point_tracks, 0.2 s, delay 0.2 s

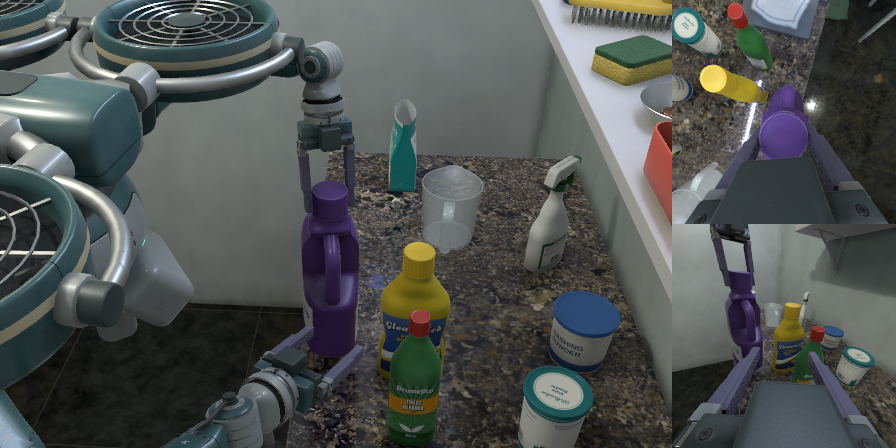R -7 169 1018, 48 -28 83, 87 28 -40, 70. L -11 -37 1200, 6 92 39, -96 16 -23, 60. Camera 1007, 0 -81 -58
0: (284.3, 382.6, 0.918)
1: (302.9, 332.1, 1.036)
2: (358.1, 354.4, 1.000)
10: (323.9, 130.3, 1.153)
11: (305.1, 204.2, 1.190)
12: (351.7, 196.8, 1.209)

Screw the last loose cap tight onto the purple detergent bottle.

0: (294.1, 391.3, 0.907)
1: (311.9, 339.1, 1.025)
2: (368.1, 361.9, 0.989)
10: (351.6, 118.7, 1.187)
11: (348.0, 193.4, 1.218)
12: (376.6, 176.7, 1.261)
